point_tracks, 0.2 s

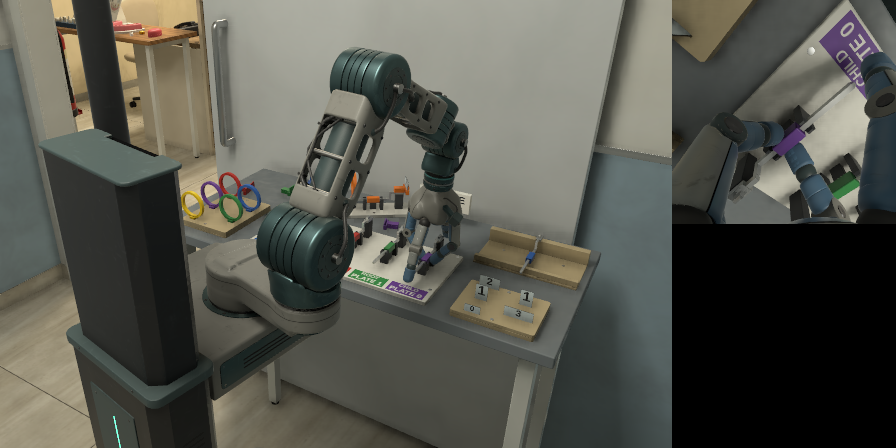R 194 65 1287, -5 88 47, -86 -28 43, 9, tips 0 -14 157, 98 0 156, 0 14 158, -108 0 151. Base. Camera 682, 1 -89 -45
0: (434.4, 202.6, 1.230)
1: (433.6, 255.8, 1.281)
2: (421.0, 251.7, 1.293)
3: (0.000, -0.014, 0.157)
4: (0.098, 0.000, 0.156)
5: (0.000, 0.014, 0.158)
6: (-0.108, 0.000, 0.151)
base: (0.000, 0.000, 0.000)

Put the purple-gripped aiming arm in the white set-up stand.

0: (434.6, 200.0, 1.228)
1: (435.3, 253.8, 1.277)
2: (419.9, 248.8, 1.292)
3: (0.000, -0.018, 0.156)
5: (0.000, 0.018, 0.157)
6: (-0.109, 0.000, 0.150)
